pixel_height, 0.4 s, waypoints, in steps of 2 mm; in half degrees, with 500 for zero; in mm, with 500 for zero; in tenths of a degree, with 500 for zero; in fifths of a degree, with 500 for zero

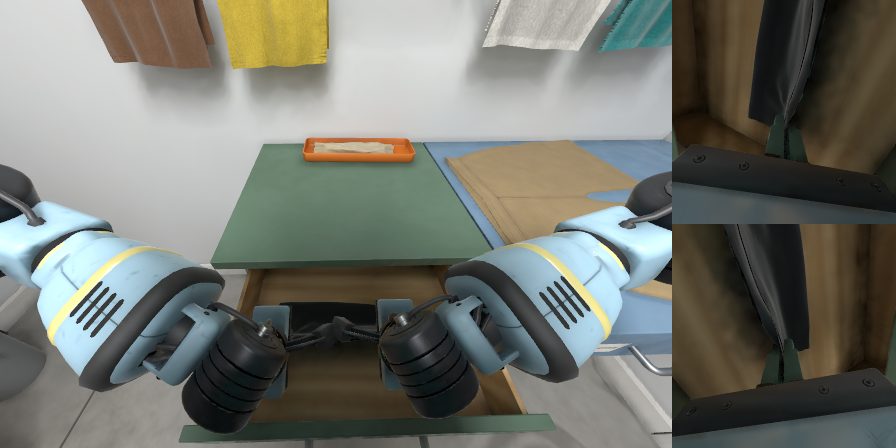R 87 440 156, -1 90 45, -1 -45 90, 3. L -93 442 146, 1 90 44, 0 44 -90, 3. Base. Head 0 45. Camera 1153, 0 71 71, 100 0 0

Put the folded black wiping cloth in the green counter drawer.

R381332354500500500499 L285338353500500500498 E500499
